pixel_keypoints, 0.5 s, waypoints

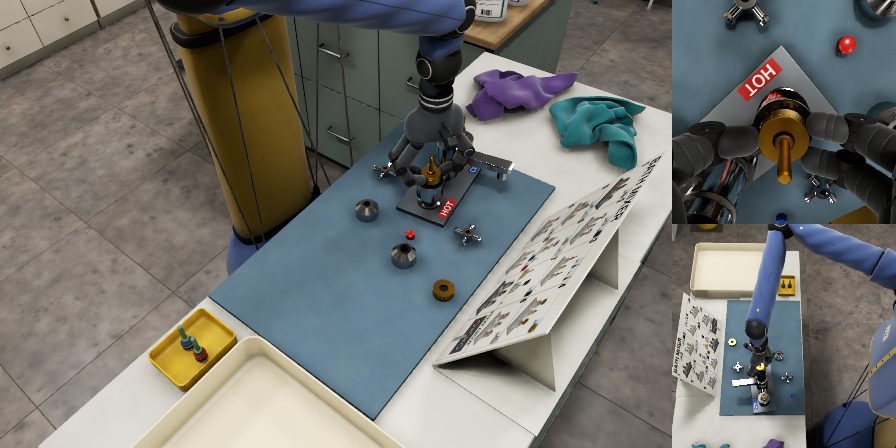R 190 -98 1135, 7 67 74, -97 21 -10, 32, tips 0 -30 159, 15 25 160, -15 24 160. Camera 885, -7 -67 -74

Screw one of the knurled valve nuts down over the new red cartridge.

R596357501601430494584424508t500507497i500496498m500497498
